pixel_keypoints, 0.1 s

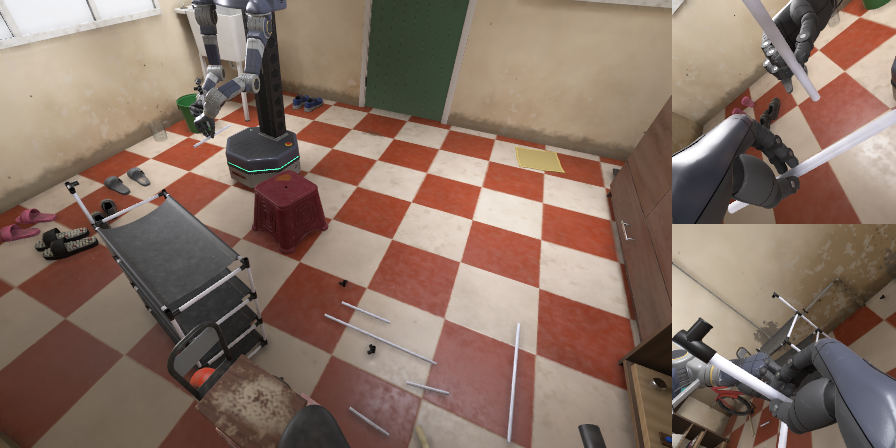R -661 -563 1679, 72 48 -49, -69 49 -54, 7, tips 15 34 124, 25 55 125, 6 56 124, -10 43 56, -22 42 51. L -623 -439 1640, -1 74 67, 91 29 -30, 7, tips 15 -33 125, 25 -54 126, 7 -55 125, -10 -43 56, -22 -41 51. Base. Camera 1392, 1 -74 -67

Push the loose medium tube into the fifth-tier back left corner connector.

R357322500370332498368333502t503520493i497489495m500493497r500500500l500500500 L367331500375366501372365499t503486496i497509496m499504498r500500500l501501501 B520478508
